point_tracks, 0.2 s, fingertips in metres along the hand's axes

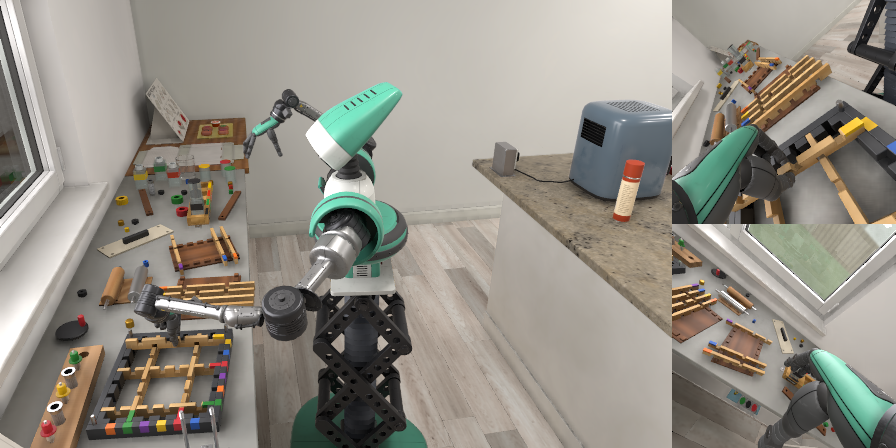R -262 -253 1931, 0 90 44, -99 7 -14, 96, tips 15 -12 123, 21 106 124, 4 106 125, -13 107 122, -28 104 102. L -429 308 1426, 1 90 45, 9 44 -89, 0, tips 15 -36 124, 16 -57 126, 7 -46 63, -11 -43 56, -22 -41 51. Base. Camera 962, -1 -90 -44
0: (260.9, 120.7, 1.879)
1: (278.8, 152.5, 1.940)
2: (246.6, 154.0, 1.923)
3 thumb: (0.015, -0.012, 0.123)
4 index: (0.021, 0.106, 0.124)
5 middle: (0.004, 0.106, 0.125)
6 ring: (-0.013, 0.107, 0.122)
7 little: (-0.028, 0.104, 0.102)
10: (168.1, 300.9, 1.373)
11: (174.2, 340.5, 1.417)
12: (175.6, 335.6, 1.436)
13 thumb: (0.015, -0.036, 0.124)
14 index: (0.016, -0.057, 0.126)
15 middle: (0.007, -0.046, 0.063)
16 ring: (-0.011, -0.043, 0.056)
17 little: (-0.022, -0.041, 0.051)
base: (0.000, 0.000, 0.000)

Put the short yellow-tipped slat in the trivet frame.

10: (168.4, 302.6, 1.375)
11: (174.5, 342.1, 1.420)
12: (175.8, 337.3, 1.438)
13 thumb: (0.016, -0.045, 0.121)
14 index: (0.018, -0.048, 0.123)
15 middle: (0.007, -0.045, 0.063)
16 ring: (-0.011, -0.043, 0.055)
